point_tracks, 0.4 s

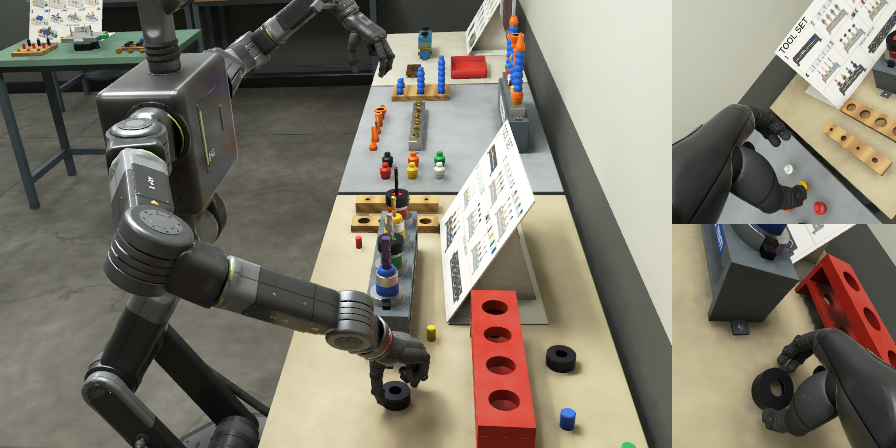R 101 272 1201, 6 88 46, 76 -34 56, 54, tips 15 12 125, 24 83 126, 6 81 126, -10 40 66, -22 39 59. L 82 -382 1782, 7 88 46, -88 -17 44, 57, tips 15 -11 124, 24 -83 126, 6 -83 125, -10 -40 66, -22 -40 59. Base. Camera 832, -7 -88 -46
0: (394.0, 327.2, 1.146)
1: (379.4, 396.4, 1.181)
2: (410.8, 375.7, 1.222)
3: (0.015, 0.012, 0.125)
4: (0.024, 0.083, 0.126)
5: (0.006, 0.081, 0.126)
6: (-0.010, 0.040, 0.066)
7: (-0.022, 0.039, 0.059)
10: (365.9, 19.7, 1.726)
11: (354.3, 67.8, 1.799)
12: (382.2, 69.9, 1.765)
13: (0.015, -0.011, 0.124)
14: (0.024, -0.083, 0.126)
15: (0.006, -0.083, 0.125)
16: (-0.010, -0.040, 0.066)
17: (-0.022, -0.040, 0.059)
base: (0.000, 0.000, 0.000)

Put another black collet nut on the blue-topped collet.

0: (394.3, 332.4, 1.150)
1: (381.8, 399.9, 1.188)
2: (409.4, 381.5, 1.224)
3: (0.015, 0.014, 0.125)
4: (0.024, 0.073, 0.126)
5: (0.006, 0.072, 0.126)
7: (-0.021, 0.039, 0.059)
10: (365.9, 19.7, 1.726)
11: (354.2, 67.7, 1.799)
12: (382.2, 69.9, 1.765)
